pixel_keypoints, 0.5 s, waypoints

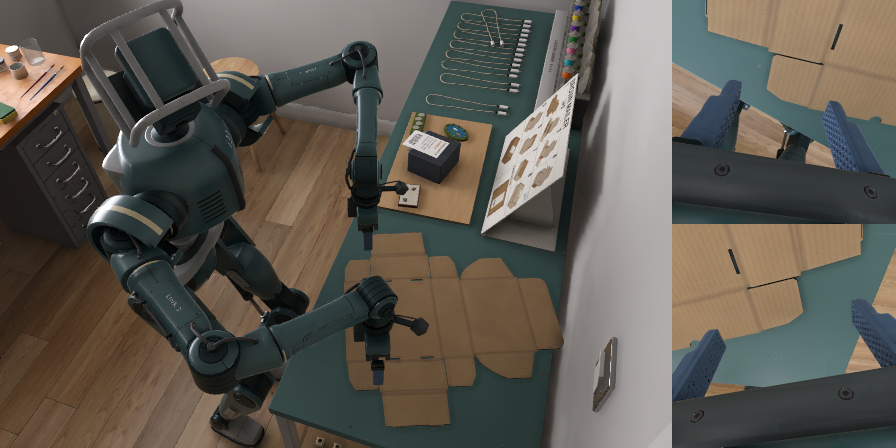R 84 269 1207, 5 66 75, 1 75 -66, 108. L 77 23 1430, 5 66 75, 2 75 -66, 70. Base. Camera 1220, -5 -66 -75

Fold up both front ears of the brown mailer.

R528688567529695552530752579 L521505551523573545522534546 B500500500
